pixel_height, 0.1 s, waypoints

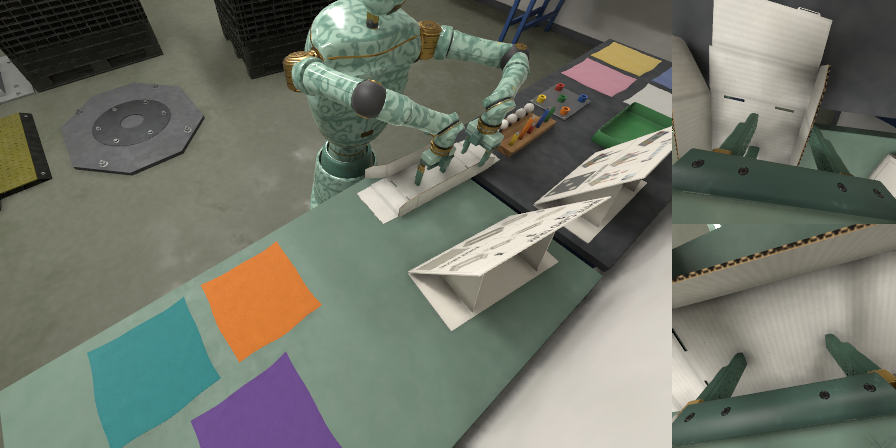R 344 803 767, 0 100 0, 85 0 53, 110. L 491 754 812, 1 100 0, 54 -1 -84, 70. Base. Camera 818, 0 82 57, 100 0 0

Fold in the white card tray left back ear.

R428177001501499500501 L470155061501500502499 B500500500
